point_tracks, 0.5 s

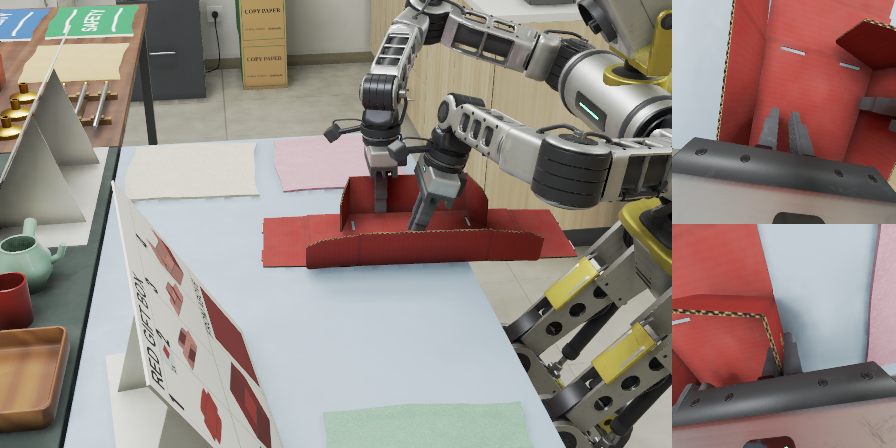R 80 -35 1579, 2 91 42, -7 -42 90, 2. L 132 6 1451, -29 83 47, -6 -51 86, 15. Base. Camera 739, -1 -88 -48
0: (379.5, 140.4, 1.529)
1: (380.0, 206.1, 1.569)
2: (378.5, 201.2, 1.589)
10: (440.8, 163.7, 1.395)
11: (413.8, 221.2, 1.467)
12: (416.8, 232.1, 1.436)
base: (0.000, 0.000, 0.000)

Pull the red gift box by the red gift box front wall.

0: (379.0, 143.8, 1.532)
1: (379.4, 209.0, 1.574)
2: (378.1, 204.4, 1.592)
10: (445.1, 135.3, 1.323)
11: (431.2, 195.7, 1.404)
12: (433.0, 203.2, 1.388)
